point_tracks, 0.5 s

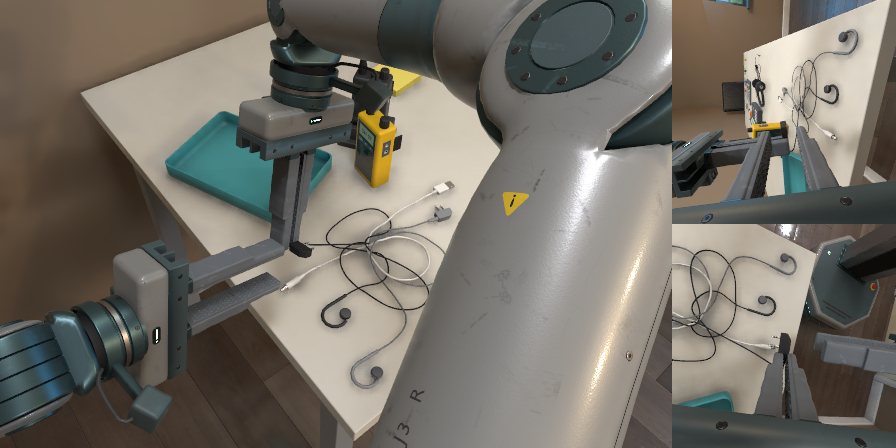R -61 14 646, -15 87 48, -66 27 -70, 4. L -75 47 598, 66 -27 70, -15 86 48, 34. Camera 605, 3 -64 -77
0: (295.0, 140.0, 0.589)
1: (291.0, 231.8, 0.655)
2: (276.1, 237.7, 0.638)
10: (171.1, 307.3, 0.514)
11: (264.2, 285.9, 0.611)
12: (268.7, 245.4, 0.585)

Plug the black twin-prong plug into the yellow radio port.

0: (295.1, 140.0, 0.588)
1: (289.9, 232.2, 0.653)
2: (277.4, 237.2, 0.639)
10: (187.8, 302.2, 0.526)
11: (276.8, 275.6, 0.620)
12: (280.3, 246.1, 0.600)
